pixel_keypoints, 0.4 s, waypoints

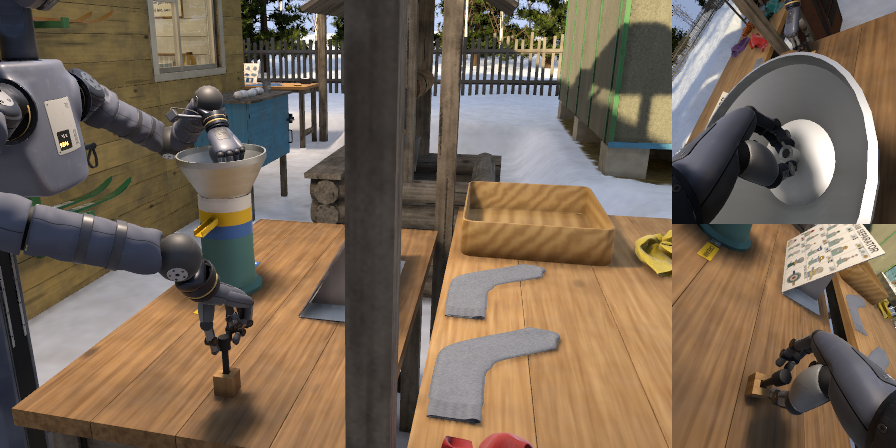R -201 209 1062, 0 96 29, 51 -25 82, 31, tips 15 24 125, 24 70 126, 7 70 125, -10 40 66, -22 39 59. L -278 -103 1486, 6 95 32, -48 -25 84, 15, tips 15 -30 124, 24 -60 126, 6 -58 125, -10 -43 56, -22 -42 51. Base. Camera 614, -1 -96 -29

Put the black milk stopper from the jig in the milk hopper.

R384580500381679506394667493t500508500i500490500m500492500r500500500l500500499 L383368500387437496390440504t501484495i498510497m500506497r500500500l501500500 B500500500
